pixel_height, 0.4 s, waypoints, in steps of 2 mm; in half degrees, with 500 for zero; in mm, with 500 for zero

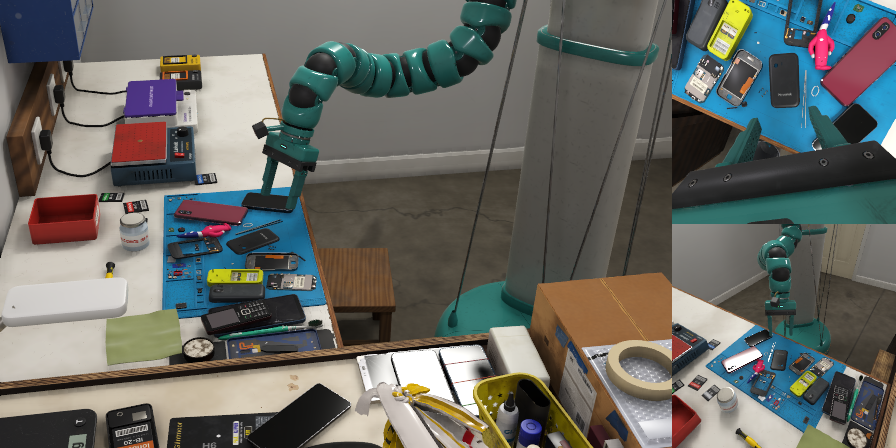R -109 853 1477, -26 93 -26, -71 0 70, 66. Camera 1701, 1 53 85, 100 -1 0

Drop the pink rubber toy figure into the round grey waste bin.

R222197421497520502497
